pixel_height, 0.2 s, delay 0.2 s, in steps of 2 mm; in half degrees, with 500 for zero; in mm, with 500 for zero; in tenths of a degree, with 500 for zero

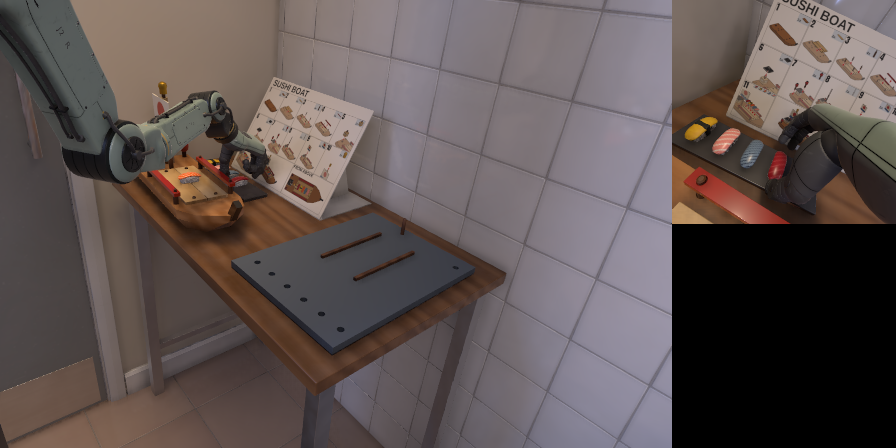R -216 487 1183, -13 97 21, 74 -5 67, 63, tips 20 15 148, 31 97 150, 8 97 149, -13 48 79. Base. Camera 1372, 5 46 89, 100 -10 0

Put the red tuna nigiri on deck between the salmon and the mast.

R239178435500501500501t500500500i500500500m500500500r500500500 B500500500
